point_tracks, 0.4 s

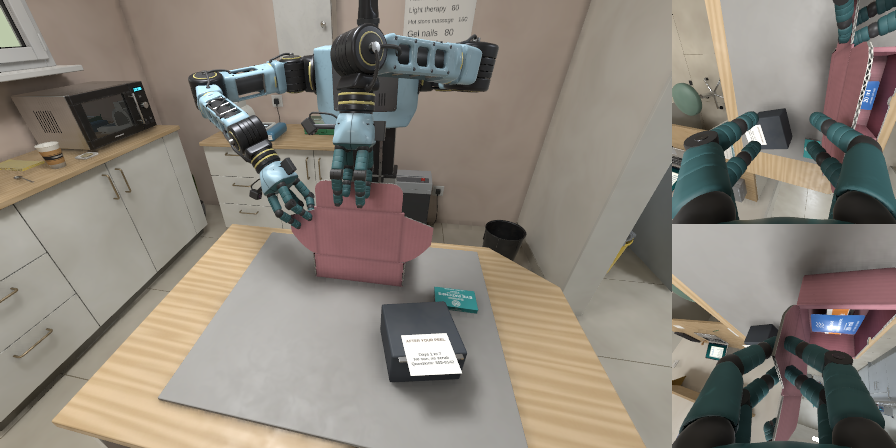R -71 -13 665, 55 83 -2, 45 -29 85, 0, tips 19 -7 130, 19 7 130, -19 7 130, -19 -7 130. L 30 -52 533, -2 95 30, 22 -29 93, 52, tips 19 34 131, 19 -34 131, -19 -34 131, -19 34 131. Base. Camera 1420, -4 -84 -54
0: (272.4, 171.7, 0.666)
1: (300.1, 218.4, 0.656)
2: (305.1, 216.0, 0.673)
3: (0.019, -0.007, 0.130)
4: (0.019, 0.007, 0.130)
5: (-0.019, 0.007, 0.130)
6: (-0.019, -0.007, 0.130)
10: (354.6, 121.1, 0.497)
11: (355.2, 189.5, 0.566)
12: (348.1, 197.6, 0.499)
13: (0.019, 0.034, 0.131)
14: (0.019, -0.034, 0.131)
15: (-0.019, -0.034, 0.131)
16: (-0.019, 0.034, 0.131)
base: (0.000, 0.000, 0.000)

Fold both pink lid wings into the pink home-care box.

0: (272.5, 171.5, 0.667)
1: (300.2, 218.2, 0.656)
2: (305.2, 215.8, 0.673)
3: (0.019, 0.010, 0.121)
4: (0.019, -0.019, 0.114)
5: (-0.019, -0.018, 0.114)
6: (-0.019, 0.019, 0.114)
10: (360.6, 119.8, 0.553)
11: (360.5, 182.0, 0.623)
12: (354.7, 188.5, 0.555)
14: (0.019, -0.035, 0.131)
15: (-0.019, -0.035, 0.131)
